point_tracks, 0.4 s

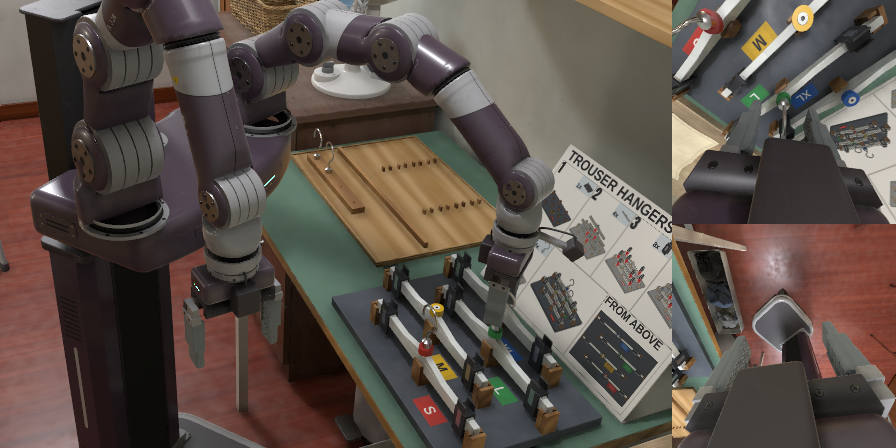R -135 156 1090, -6 84 54, -86 24 -46, 94. L 260 130 1311, -6 84 54, 46 -46 76, 56. Base. Camera 931, 6 -84 -53
0: (232.1, 267.5, 1.026)
1: (271.4, 328.8, 1.117)
2: (192.4, 354.9, 1.064)
10: (512.5, 242.6, 1.246)
11: (506.6, 292.8, 1.340)
12: (491.8, 318.4, 1.282)
base: (0.000, 0.000, 0.000)

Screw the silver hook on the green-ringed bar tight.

0: (232.0, 267.4, 1.026)
1: (271.3, 328.8, 1.117)
2: (192.3, 354.8, 1.064)
10: (512.1, 241.9, 1.248)
11: (502.0, 291.3, 1.343)
12: (496.3, 319.2, 1.281)
